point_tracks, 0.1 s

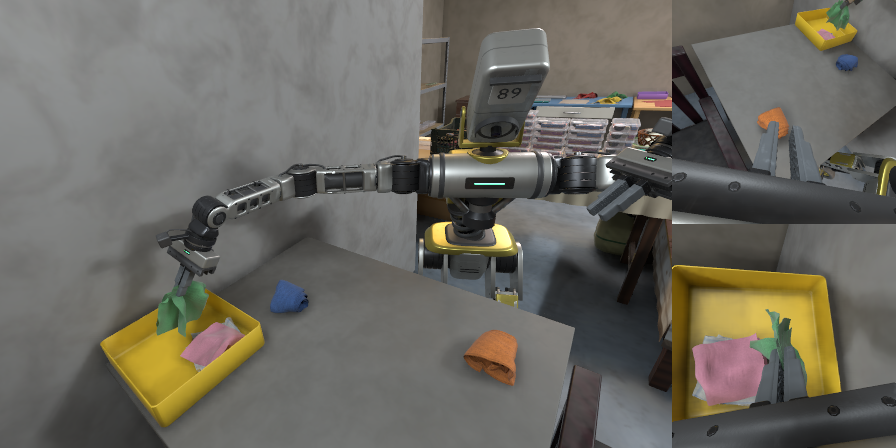R -374 158 784, -42 89 18, -83 -46 31, 3. L 482 -25 594, -70 68 21, -17 -44 88, 14. Base. Camera 637, -8 -89 -45
0: (196.2, 244.9, 0.762)
1: (182.1, 291.3, 0.780)
2: (175.6, 286.2, 0.787)
10: (660.2, 161.8, 0.569)
11: (592.2, 205.7, 0.608)
12: (608.7, 213.3, 0.579)
base: (0.000, 0.000, 0.000)

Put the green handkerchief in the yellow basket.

0: (200.2, 251.3, 0.759)
1: (184.3, 296.0, 0.781)
2: (177.7, 290.2, 0.788)
10: (660.3, 161.9, 0.569)
11: (592.3, 205.9, 0.609)
12: (608.7, 213.4, 0.579)
